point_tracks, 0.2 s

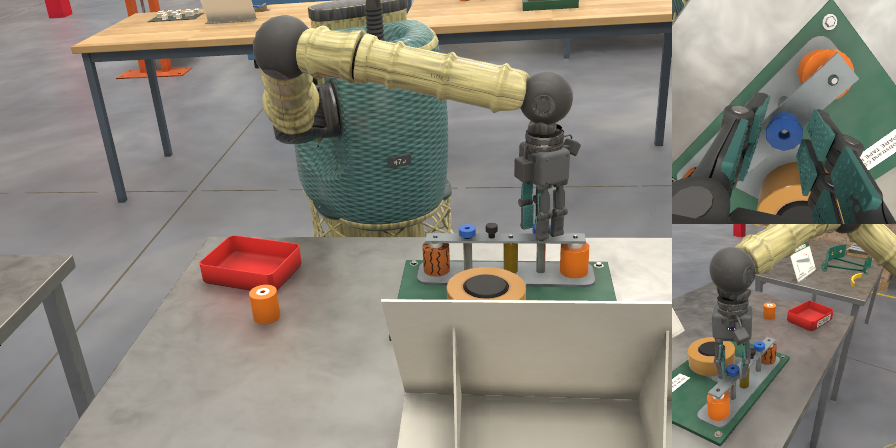R 369 -3 1385, 9 89 44, 31 39 -87, 38. Camera 754, -10 -89 -44
0: (542.8, 159.3, 1.332)
1: (532.4, 215.4, 1.410)
2: (549.8, 228.0, 1.360)

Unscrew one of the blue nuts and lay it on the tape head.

0: (543.0, 159.1, 1.331)
1: (539.9, 214.1, 1.410)
2: (541.9, 228.7, 1.359)
